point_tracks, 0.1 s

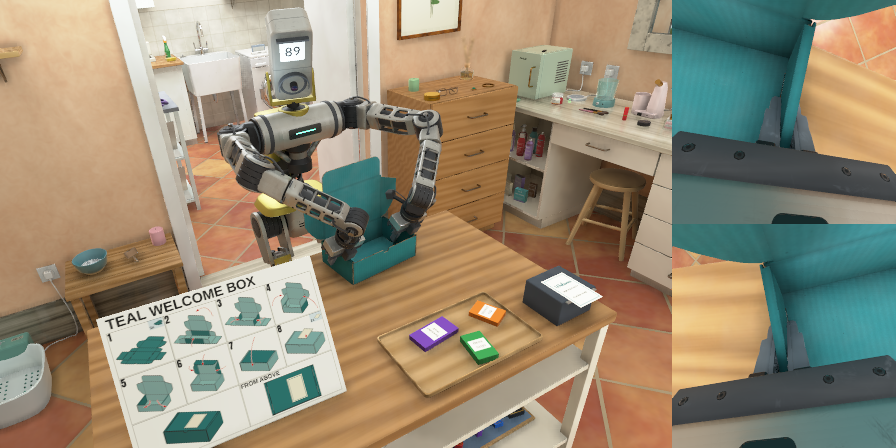R -6 105 1355, -27 53 81, 81 -32 48, 9. L 192 40 1464, -24 57 79, 81 -33 48, 9. Base. Camera 800, -6 -87 -49
0: (344.7, 238.1, 1.259)
1: (329.1, 260.2, 1.349)
2: (337.0, 256.7, 1.362)
10: (408.8, 213.5, 1.369)
11: (398.5, 233.9, 1.471)
12: (391.7, 237.1, 1.457)
base: (0.000, 0.000, 0.000)

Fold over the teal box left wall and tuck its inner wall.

0: (345.7, 239.2, 1.259)
1: (330.8, 260.3, 1.352)
2: (337.6, 257.3, 1.363)
10: (409.0, 216.2, 1.374)
11: (397.8, 235.7, 1.476)
12: (391.8, 238.5, 1.463)
